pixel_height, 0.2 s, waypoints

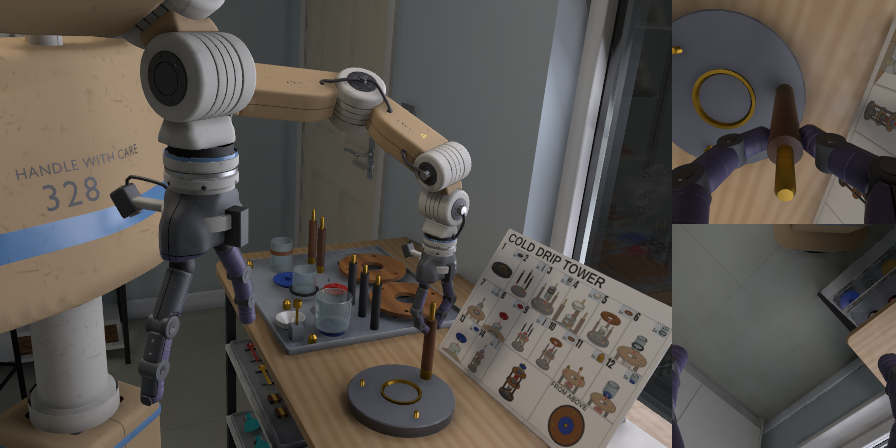R -104 289 494, 0 100 0, 38 0 92, 126, tips 0 -74 146, 0 74 147. L 203 549 1041, 0 100 0, 77 0 64, 15, tips 0 17 145, 0 -15 146. Base. Camera 687, 2 33 95, 100 -5 0

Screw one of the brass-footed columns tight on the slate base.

R204343398500500500500 L429323140500560500485t500480491i500528485 B500500500
